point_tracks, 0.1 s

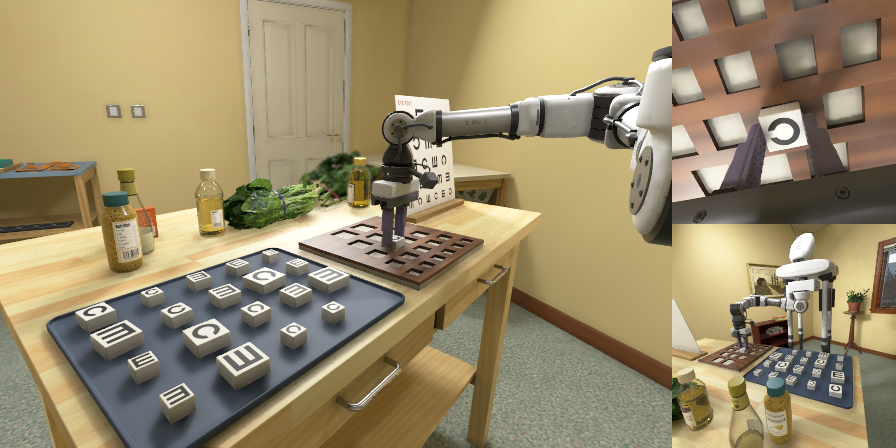R 123 25 781, -1 96 29, -66 21 -73, 36. Base. Camera 288, 1 -96 -29
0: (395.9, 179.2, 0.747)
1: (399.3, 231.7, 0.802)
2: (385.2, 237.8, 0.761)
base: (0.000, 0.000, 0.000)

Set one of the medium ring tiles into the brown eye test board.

0: (395.7, 182.7, 0.747)
1: (394.8, 236.8, 0.790)
2: (389.7, 239.1, 0.775)
